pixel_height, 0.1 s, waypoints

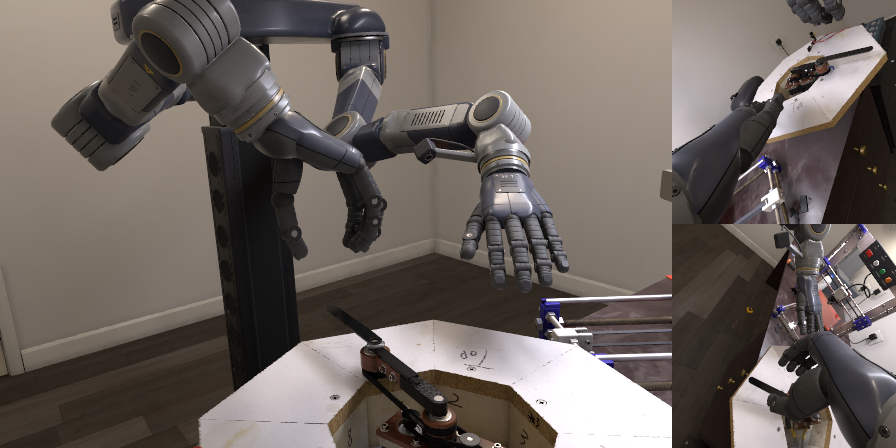R -20 151 524, 2 100 -4, 92 0 39, 41, tips 15 19 124, 21 75 125, 4 75 125, -12 76 122, -27 78 109. L 180 237 593, -4 98 -20, 16 20 97, 28, tips 55 -104 74, 26 -140 101, 4 -153 102, -18 -145 97, -40 -121 87. Camera 355, -1 25 97, 100 6 0

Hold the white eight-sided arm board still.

R338265179499483500501t500500500i500499500m500499499r500500500l500500500 L498307090498509500499t501499500i501498497m500500500r500501501l499498497
